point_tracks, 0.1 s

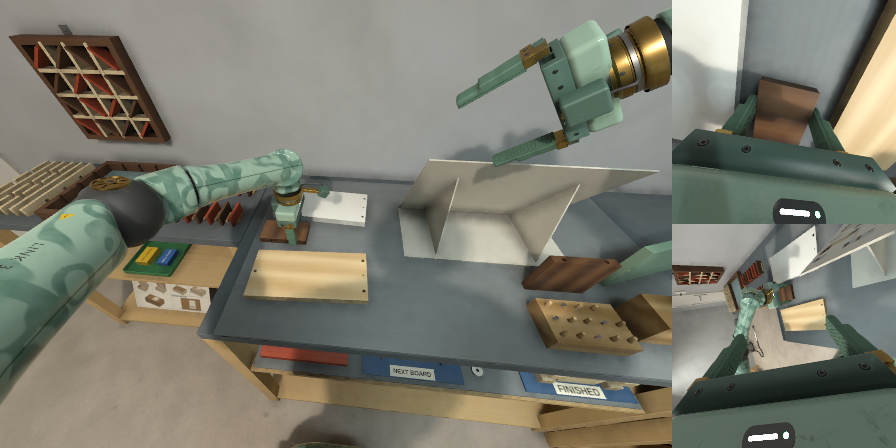R 215 -134 345, -65 23 72, 71 54 46, 110. L -113 20 680, 1 69 72, -9 72 -69, 70. Base. Head 5 46. Camera 526, 0 -70 -72
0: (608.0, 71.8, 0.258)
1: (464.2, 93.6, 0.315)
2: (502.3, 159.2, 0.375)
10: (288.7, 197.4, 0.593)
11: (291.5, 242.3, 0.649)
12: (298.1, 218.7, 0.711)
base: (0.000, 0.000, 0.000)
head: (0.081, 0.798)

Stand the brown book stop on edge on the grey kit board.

0: (592.0, 80.5, 0.266)
1: (454.3, 101.7, 0.321)
2: (493.5, 164.9, 0.381)
10: (288.2, 194.9, 0.587)
11: (291.5, 239.0, 0.646)
12: (297.4, 218.0, 0.701)
